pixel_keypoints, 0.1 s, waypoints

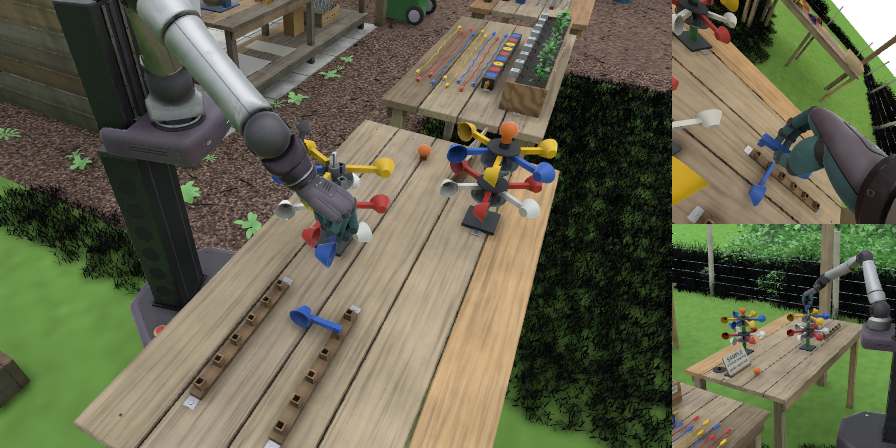R -1 16 878, 0 74 67, 96 18 -21, 7, tips 16 35 124, 24 58 125, 6 56 125, -10 43 56, -22 42 51. Base. Camera 827, 2 -75 -66

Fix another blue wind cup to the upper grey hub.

R511368573506443563515441573t501517494i498493497m499490495r500500500l501499501 B500500500
